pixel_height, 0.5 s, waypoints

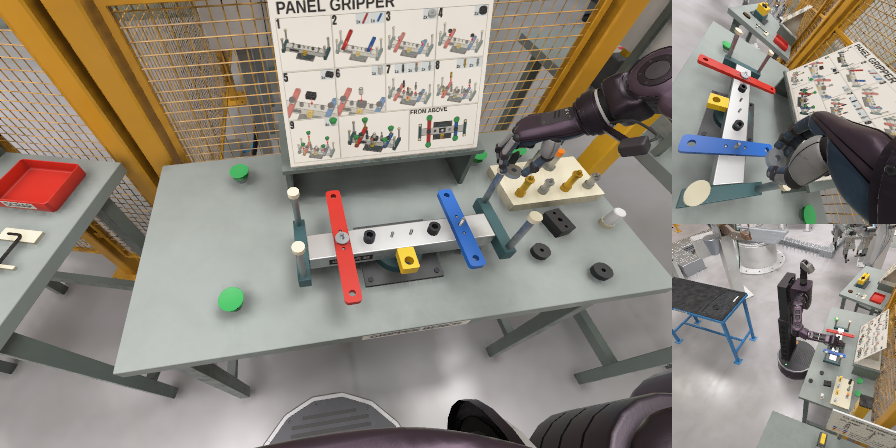R 313 390 393, 0 100 0, -91 0 42, 21, tips 14 22 104, 20 55 106, 5 54 105, -9 36 47, -18 35 43. Base. Head -8 55. Camera 604, 0 82 57, 100 0 0

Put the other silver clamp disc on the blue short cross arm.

R475195157500459501485t501510498i499493498m500497499r500499500l501499500 B500500500 E501500
